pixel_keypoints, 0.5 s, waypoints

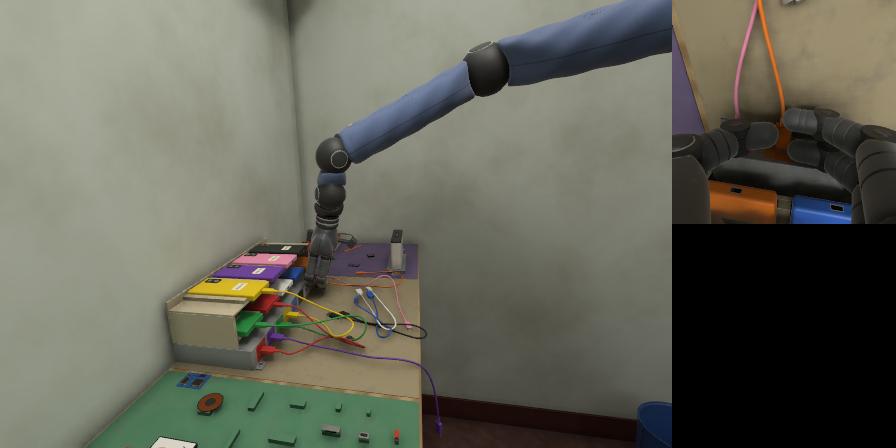R -46 164 937, -12 91 40, -24 37 -90, 5, tips 0 -17 159, 15 8 161, -15 14 160. Base. Camera 1200, -5 -97 -23

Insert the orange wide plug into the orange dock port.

R484529503480582499479587507t500520487i500483488m500483491
